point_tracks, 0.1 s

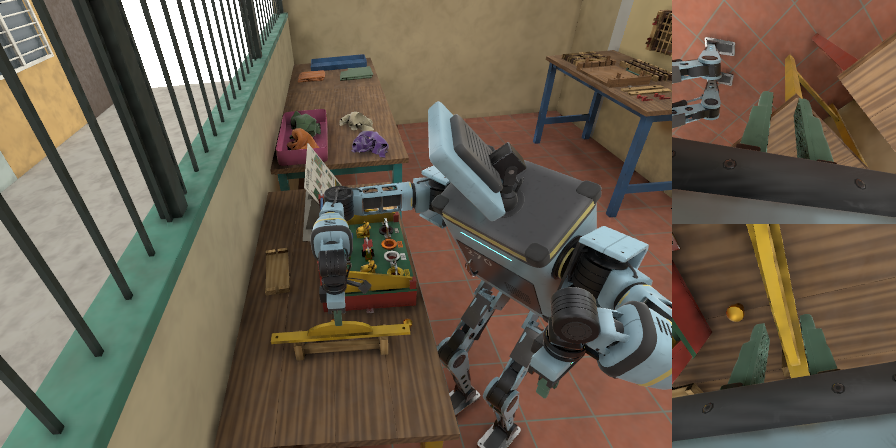R 7 269 1185, 7 81 59, 3 59 -81, 32. L 420 322 806, 9 81 58, -81 40 -43, 22. Base. Camera 1065, -8 -81 -58
0: (334.2, 285.8, 1.115)
1: (337.0, 308.5, 1.206)
2: (337.5, 322.1, 1.164)
10: (561.1, 347.0, 0.737)
11: (540.4, 391.2, 0.797)
12: (552.9, 379.0, 0.816)
base: (0.000, 0.000, 0.000)

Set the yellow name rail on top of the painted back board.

0: (334.6, 288.7, 1.123)
1: (337.4, 311.0, 1.214)
2: (337.9, 324.7, 1.172)
10: (561.1, 346.9, 0.737)
11: (540.4, 391.2, 0.797)
12: (552.9, 379.0, 0.816)
